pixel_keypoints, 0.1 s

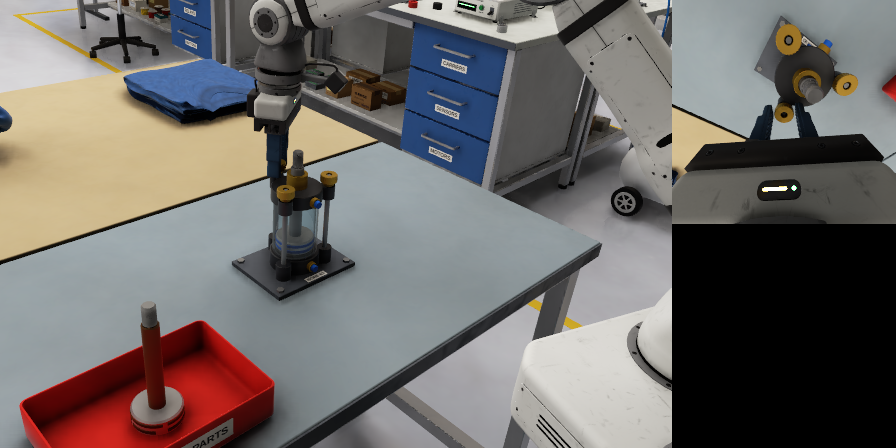R -91 -94 1046, -6 87 50, -16 48 -86, 32. Camera 611, 7 -86 -50

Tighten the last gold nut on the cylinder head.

R442299500437398498446419501
